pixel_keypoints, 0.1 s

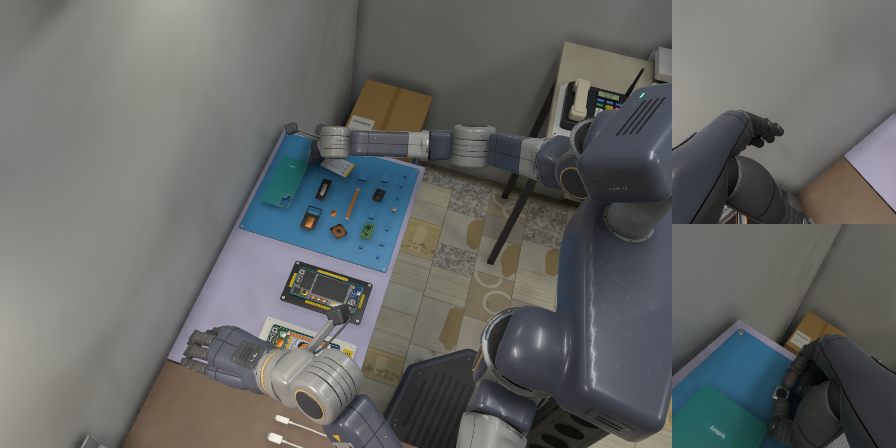R -59 -179 1556, -31 48 82, 17 -82 54, 4, tips 18 33 107, 18 60 108, 7 44 74, -10 40 66, -21 40 59. L -152 206 900, -26 42 87, 84 55 -1, 96, tips 15 12 123, 21 -106 124, 4 -106 125, -12 -107 122, -28 -104 102. Base. Camera 2029, 4 -55 -84

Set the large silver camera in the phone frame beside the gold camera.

R490354500476399502477393499t500502498i501498498m500500497r500500497l500500498 L409673500 B500500500
